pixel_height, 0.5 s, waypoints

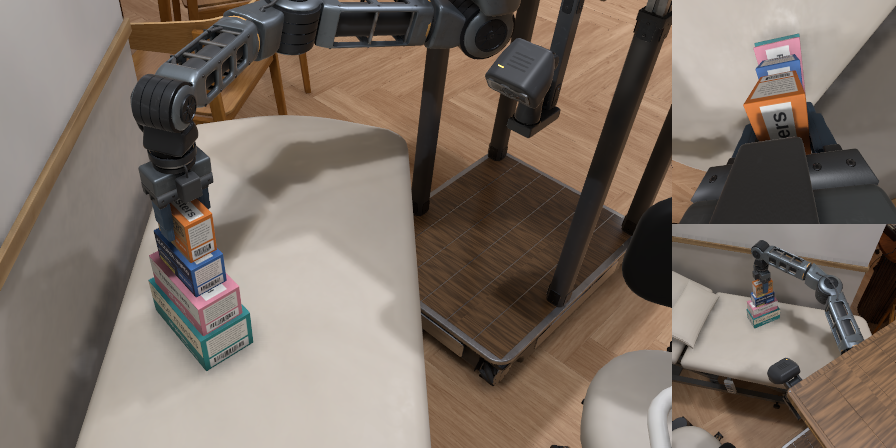R -233 743 801, -1 100 1, -77 0 -64, 53. Camera 1004, 1 68 73, 100 -1 0

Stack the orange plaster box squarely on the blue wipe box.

R184223258500500500498
